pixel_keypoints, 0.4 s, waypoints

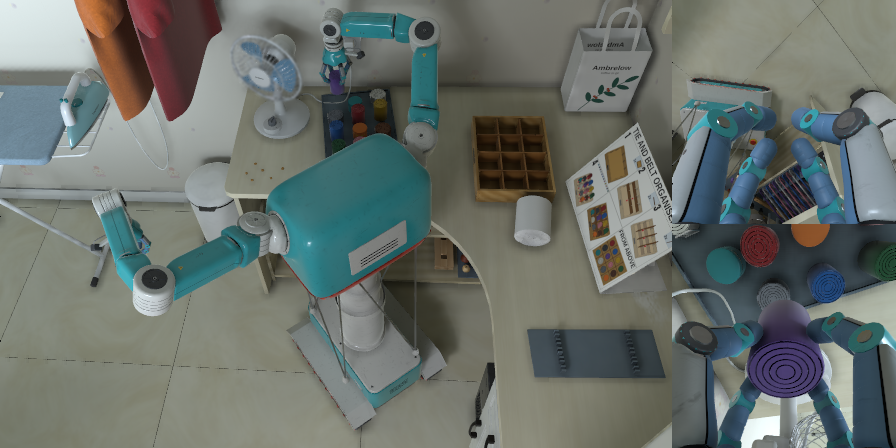R 2 -493 2054, 6 57 82, -88 42 -23, 45, tips 0 -28 123, 30 0 123, 0 30 123, -29 0 123. L -565 76 1744, 7 59 81, -100 -1 9, 20, tips 0 17 123, 17 0 123, 0 -17 123, -17 0 123. Base. Camera 1621, -7 -58 -81

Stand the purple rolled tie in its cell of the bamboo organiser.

R497236500506275499493283501t500512496i484500494m500484494r515500495 L287502500294538500310539500t500499499i500500500m500500500r501500500 B501502474
